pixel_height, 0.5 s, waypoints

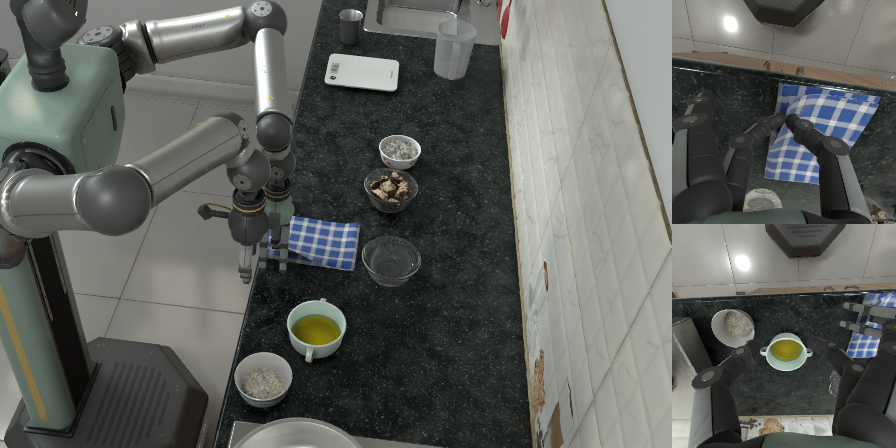R -100 1120 1041, -1 100 -1, 7 1 100, 55, tips 0 -37 145, 23 102 129, 0 35 146, -23 101 131. L -60 1293 1272, 0 100 -1, 4 1 100, 0, tips 0 11 146, 23 -82 144, 0 -6 149, -23 -87 141. Camera 1345, 4 69 72, 100 -6 0

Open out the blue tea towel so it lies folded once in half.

R254256203500499500501t500500500i500500500m500500500r500502499 L288222092500522500500t500488495i500504501m500519491r500500500
